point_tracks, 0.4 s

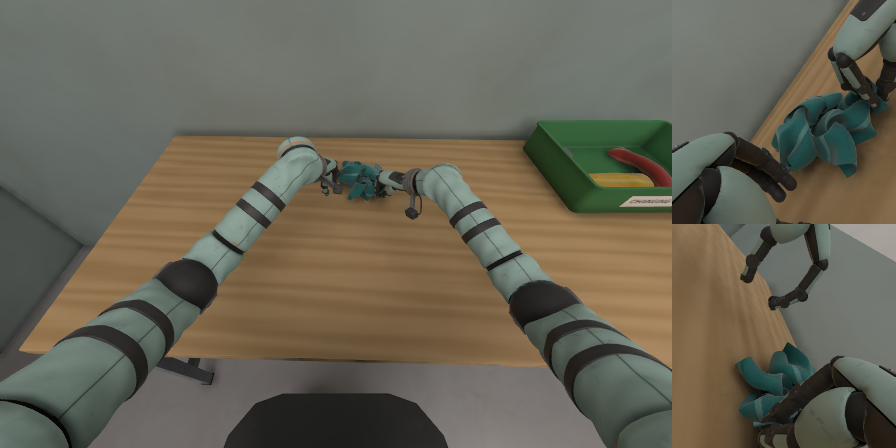R 124 -87 716, -15 34 93, -72 -68 13, 0, tips 14 33 105, 19 42 105, 2 38 106. L -17 -101 675, 4 52 85, -34 81 -48, 29, tips 13 -19 105, 18 -60 106, 3 -60 105. Base. Head 0 43. Camera 541, 0 -62 -78
0: (394.6, 169.3, 0.605)
1: (381.4, 194.5, 0.715)
2: (376.2, 189.7, 0.718)
3: (0.014, 0.033, 0.105)
4: (0.019, 0.042, 0.105)
5: (0.002, 0.038, 0.106)
10: (325.2, 150.7, 0.572)
11: (325.2, 192.1, 0.663)
12: (331.7, 178.5, 0.686)
13: (0.013, -0.019, 0.105)
14: (0.018, -0.060, 0.106)
15: (0.003, -0.060, 0.105)
base: (0.000, 0.000, 0.000)
head: (-0.001, 0.752)

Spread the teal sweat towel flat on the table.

0: (394.7, 169.4, 0.605)
1: (381.5, 194.5, 0.715)
2: (376.3, 189.8, 0.718)
3: (0.016, 0.061, 0.092)
4: (0.015, 0.025, 0.097)
5: (0.005, 0.029, 0.100)
10: (343.7, 148.9, 0.595)
11: (341.0, 191.0, 0.680)
12: (344.8, 177.9, 0.708)
13: (0.013, -0.018, 0.105)
14: (0.018, -0.060, 0.105)
